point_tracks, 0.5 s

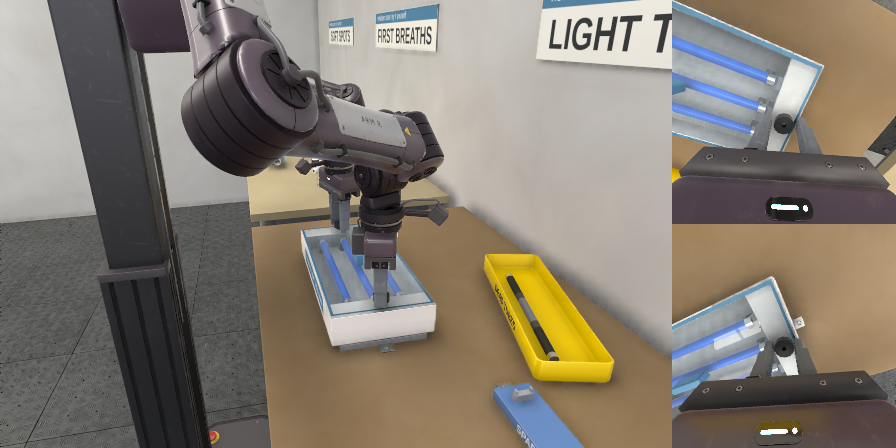R 73 115 770, 3 93 37, -11 37 -92, 29. L 9 -5 1071, 3 93 38, -46 -32 83, 35. Base. Camera 483, -3 -93 -38
0: (380.2, 225.4, 0.725)
1: (380.1, 285.7, 0.792)
2: (379.3, 300.8, 0.748)
10: (337.5, 170.1, 1.025)
11: (333.4, 217.2, 1.093)
12: (344.5, 225.0, 1.048)
base: (0.000, 0.000, 0.000)

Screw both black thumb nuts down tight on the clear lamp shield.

0: (380.9, 225.2, 0.725)
1: (381.4, 289.6, 0.779)
2: (378.9, 295.8, 0.761)
10: (337.6, 169.9, 1.025)
11: (337.5, 219.3, 1.079)
12: (340.3, 222.4, 1.061)
